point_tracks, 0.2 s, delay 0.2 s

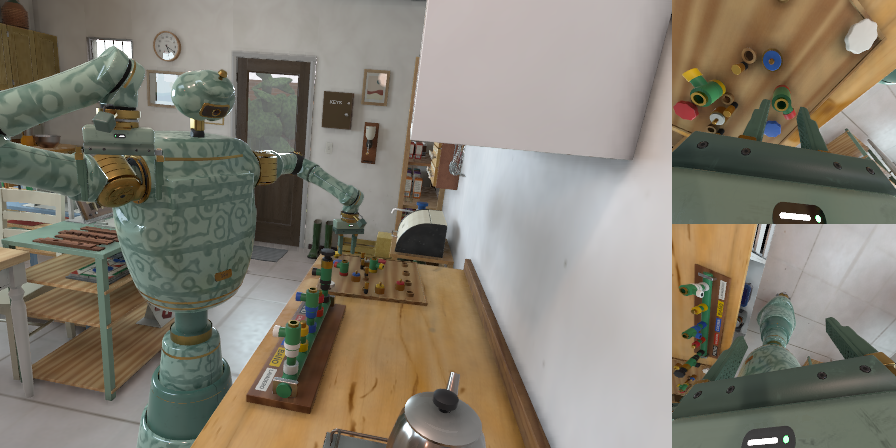R -396 -57 771, -8 96 26, -90 4 -43, 110. L 40 102 1589, -8 96 26, -95 0 -31, 39. Base. Camera 619, 8 -96 -26
0: (118.7, 126.2, 0.740)
1: (160.0, 192.0, 0.799)
2: (81.3, 192.5, 0.743)
10: (348.2, 219.4, 1.557)
11: (338.1, 249.8, 1.580)
12: (352.6, 249.5, 1.598)
base: (0.000, 0.000, 0.000)

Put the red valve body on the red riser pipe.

0: (118.8, 126.2, 0.740)
1: (160.1, 192.0, 0.799)
2: (81.5, 192.5, 0.742)
10: (347.3, 223.7, 1.573)
11: (337.2, 253.7, 1.596)
12: (351.7, 253.4, 1.613)
